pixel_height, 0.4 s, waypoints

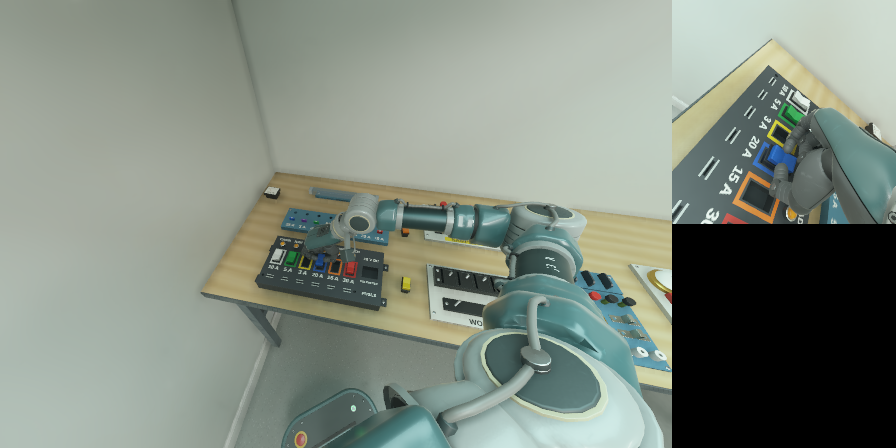R -46 558 347, 1 100 -1, -99 1 17, 6, tips 18 31 107, 18 61 108, 7 45 63, -10 43 56, -22 42 51. Base. Camera 609, 0 75 66, 100 0 0

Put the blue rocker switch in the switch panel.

R320260043500500500494t500511494i502488494m500500500r500500500l501499501
